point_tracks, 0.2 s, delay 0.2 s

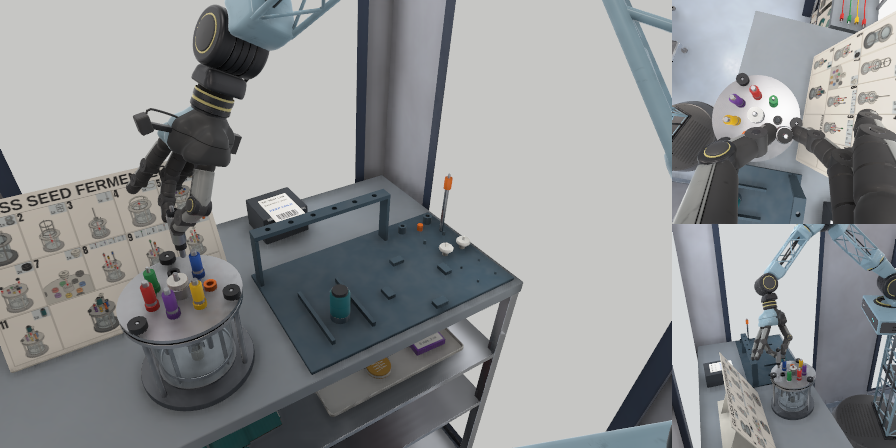R -257 -14 730, -39 87 30, -61 -49 62, 16, tips 0 -21 175, 30 103 173, 0 19 178, -30 99 175. Camera 690, -1 -82 -58
0: (196.8, 144.9, 0.695)
1: (178.5, 219.8, 0.719)
2: (169.5, 208.9, 0.741)
3: (0.000, -0.021, 0.175)
4: (0.030, 0.103, 0.173)
5: (0.000, 0.019, 0.178)
6: (-0.030, 0.099, 0.175)

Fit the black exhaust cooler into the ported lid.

0: (188.0, 153.6, 0.686)
1: (168.1, 226.7, 0.715)
2: (162.9, 219.9, 0.729)
3: (0.000, -0.008, 0.170)
4: (0.030, 0.109, 0.170)
5: (0.000, -0.001, 0.169)
